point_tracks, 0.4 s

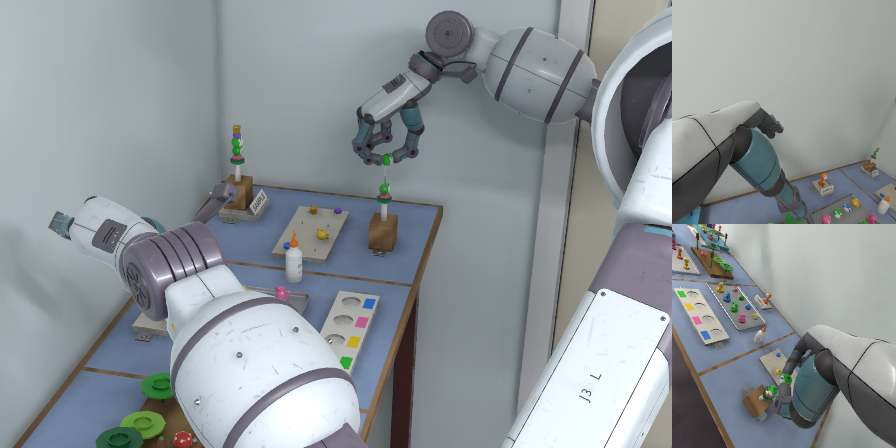R 88 -109 1993, -2 89 46, -97 10 -24, 6, tips 25 38 133, 27 74 135, 9 56 78. L -242 29 1343, 5 22 97, 90 42 -14, 119, tips 21 13 152, 30 -130 154, 6 -130 154. Base. Camera 1762, 2 -89 -45
0: (387.2, 98.5, 1.938)
1: (391.3, 161.2, 1.996)
2: (377.3, 162.4, 1.990)
3: (0.025, 0.038, 0.133)
4: (0.027, 0.074, 0.135)
5: (0.009, 0.056, 0.078)
10: (108.7, 225.0, 1.226)
11: (184.2, 271.4, 1.334)
12: (82.9, 222.9, 1.353)
13: (0.021, 0.013, 0.152)
14: (0.030, -0.130, 0.154)
15: (0.006, -0.130, 0.154)
base: (0.000, 0.000, 0.000)

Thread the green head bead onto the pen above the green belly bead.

0: (387.2, 100.2, 1.940)
1: (389.7, 162.9, 1.998)
2: (379.0, 163.9, 1.993)
3: (0.026, 0.046, 0.130)
4: (0.029, 0.065, 0.131)
10: (108.8, 224.9, 1.226)
11: (184.3, 271.4, 1.334)
12: (83.0, 222.8, 1.353)
